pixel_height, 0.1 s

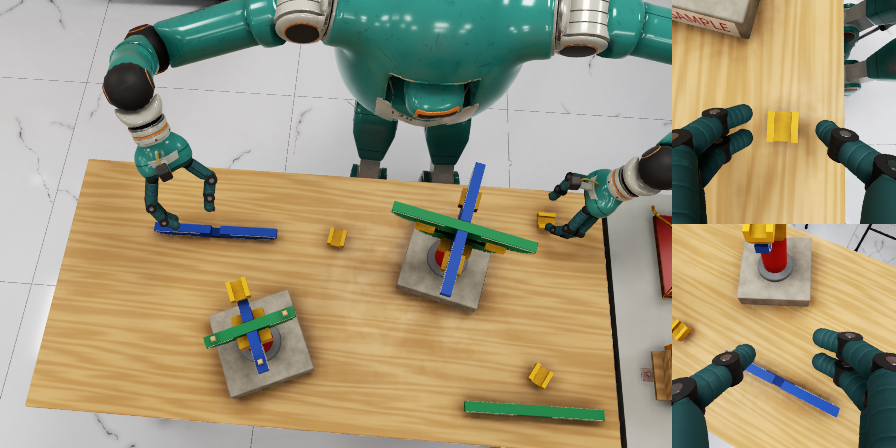R -259 956 399, 25 81 -53, -91 1 -42, 47, tips 0 -32 145, 12 31 147, -12 31 147. L 423 1100 457, -44 90 5, 11 0 99, 52, tips 0 35 146, 12 -34 146, -12 -34 146. Base. Camera 1168, -1 93 37, 100 1 0

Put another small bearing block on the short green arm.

R189211212500500500501t500500500i500500500m500500500 L551216043500500500494t500497500i500502500m500502500 B500500500
